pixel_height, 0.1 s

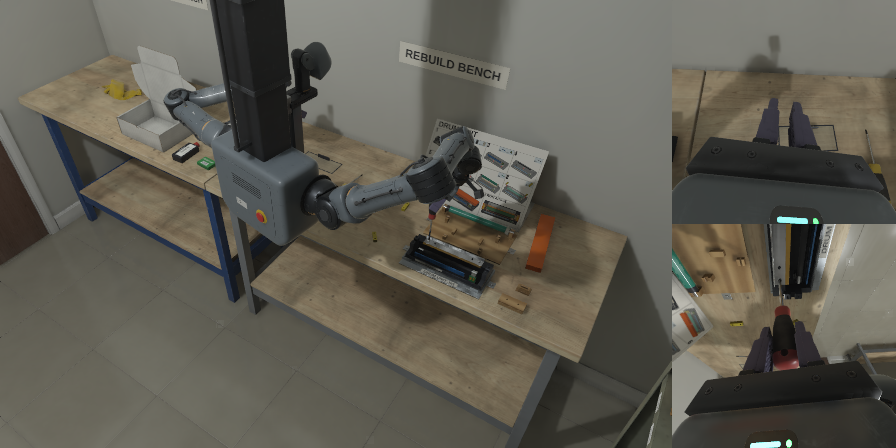R 305 1107 1309, -33 93 15, -40 0 -91, 32. L -162 1123 1913, 53 64 56, 72 0 -69, 18. Base. Camera 1316, -1 67 74, 100 2 0

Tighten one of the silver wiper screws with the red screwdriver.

R435204206495500490498 L300112192 B500500500
